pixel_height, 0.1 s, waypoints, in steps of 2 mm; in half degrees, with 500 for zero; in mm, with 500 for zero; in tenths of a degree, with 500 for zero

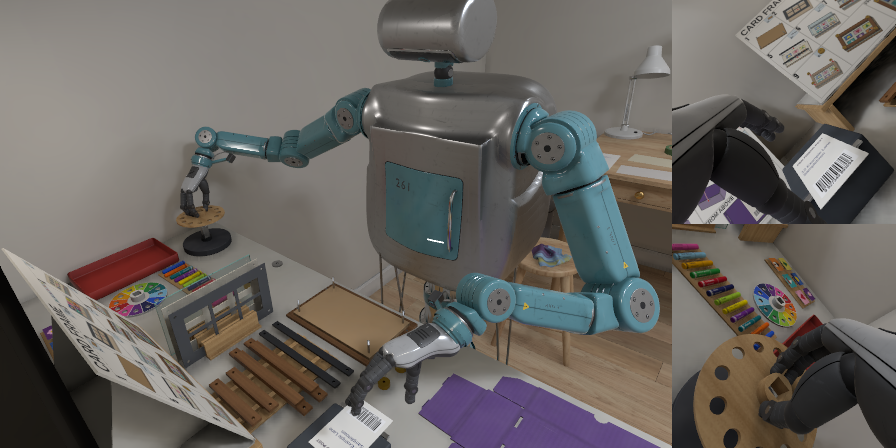R -468 553 1228, 0 100 -1, -53 -1 -85, 27, tips 16 26 124, 25 68 125, 7 68 125. L 32 549 471, -41 88 -24, 76 48 44, 96, tips 15 12 123, 21 -106 124, 4 -106 125. Base. Camera 1496, -3 46 89, 100 8 0

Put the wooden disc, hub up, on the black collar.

R199211469500500500486t503525492i498488496m499487495 L383399473501500500500 B500500500
